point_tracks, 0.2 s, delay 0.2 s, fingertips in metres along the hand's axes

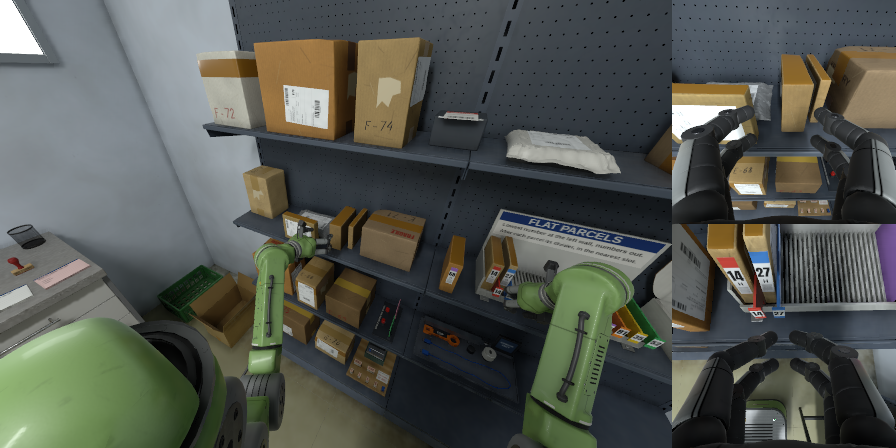R 495 218 599, 25 44 87, 89 26 -38, 12, tips 18 -14 146, 18 14 146, -18 15 147, -18 -14 147. L -60 51 827, 46 -19 87, 88 27 -40, 66, tips 18 41 147, 18 -41 147, -18 -41 147, -18 41 147. Base. Head 28 34. Camera 1649, 0 -83 -56
0: (545.8, 298.1, 0.495)
1: (513.2, 302.4, 0.605)
2: (527.6, 307.1, 0.593)
3 thumb: (0.018, -0.014, 0.146)
4 index: (0.018, 0.014, 0.146)
5 middle: (-0.018, 0.015, 0.147)
6 ring: (-0.018, -0.014, 0.147)
10: (299.3, 245.7, 0.722)
11: (328.7, 240.2, 0.810)
12: (309.0, 233.3, 0.844)
13 thumb: (0.018, 0.041, 0.147)
14 index: (0.018, -0.041, 0.147)
15 middle: (-0.018, -0.041, 0.147)
16 ring: (-0.018, 0.041, 0.147)
base: (0.000, 0.000, 0.000)
head: (0.487, 0.598)

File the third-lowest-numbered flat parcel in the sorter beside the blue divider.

0: (550.8, 309.1, 0.479)
1: (515.9, 310.6, 0.590)
2: (530.8, 315.6, 0.578)
4 index: (0.018, 0.013, 0.146)
5 middle: (-0.018, 0.014, 0.147)
10: (306.8, 257.4, 0.743)
11: (335.1, 242.5, 0.818)
12: (314.9, 235.8, 0.851)
head: (0.485, 0.598)
